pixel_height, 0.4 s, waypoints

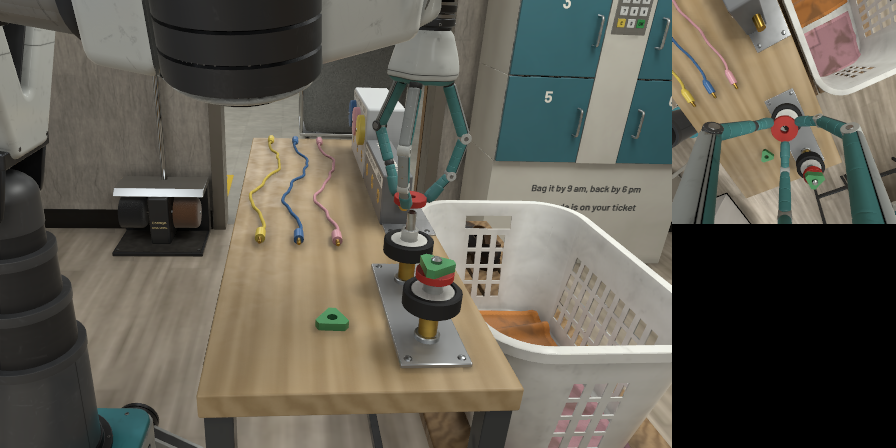R 106 248 665, 0 100 0, 63 0 -78, 36, tips 0 -24 198, 23 12 199, -19 13 199. Camera 379, 2 41 91, 100 -4 0

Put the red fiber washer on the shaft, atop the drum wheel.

R412197128500500500485t500509498i485493495m512491496
